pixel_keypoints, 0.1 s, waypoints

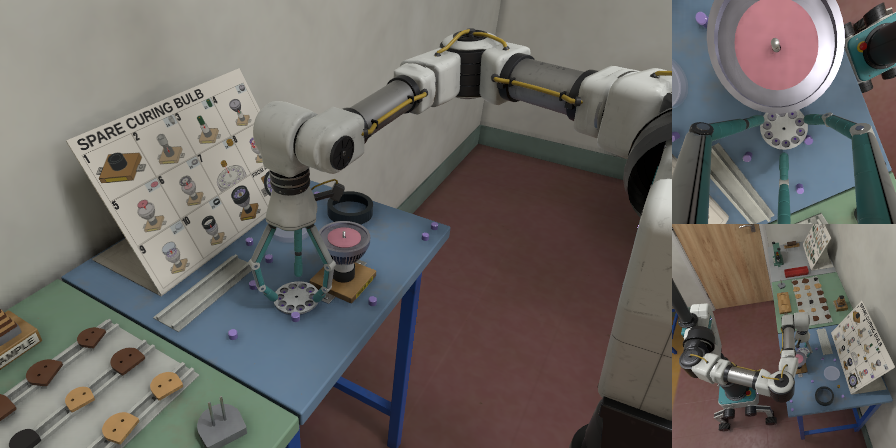R -69 109 916, 0 82 57, -3 57 -82, 69, tips 0 -41 200, 36 20 200, -35 20 199. Base. Camera 644, 0 -82 -57

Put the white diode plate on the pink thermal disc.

R456519509462579506457627511t500500500i500500500m500500500 B500500500
